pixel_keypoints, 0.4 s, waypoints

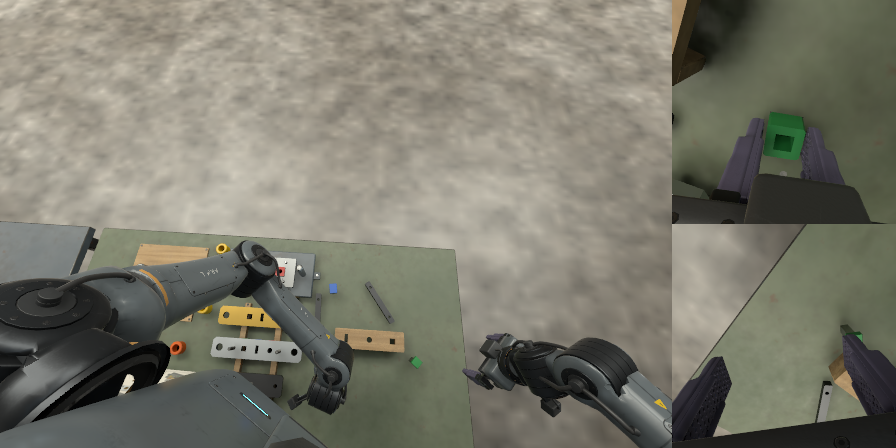R 355 324 655, 0 36 93, -69 67 -26, 94. L -24 455 802, 0 36 93, 24 90 -35, 34. Base. Camera 940, 0 -36 -93

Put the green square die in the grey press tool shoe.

R674707499656669499631725501 L488732495490727503489716488 B501500500
